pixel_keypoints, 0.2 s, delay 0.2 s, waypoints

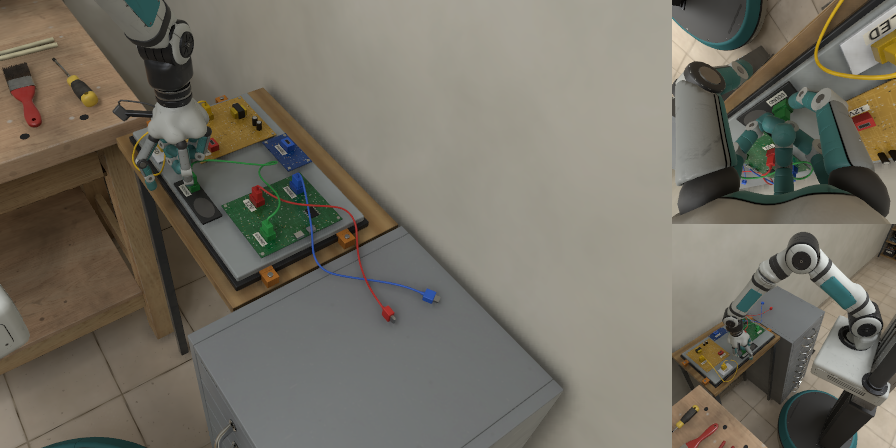R -272 -95 1120, -2 75 66, 85 -34 42, 53, tips 0 -66 147, 22 -7 147, -9 -13 123, 12 -17 92, -20 -5 147. Base. Camera 853, 6 -67 -74

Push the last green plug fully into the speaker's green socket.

R346292443335394448377374451i501500499m499499499r500500501l500500499 B500500500
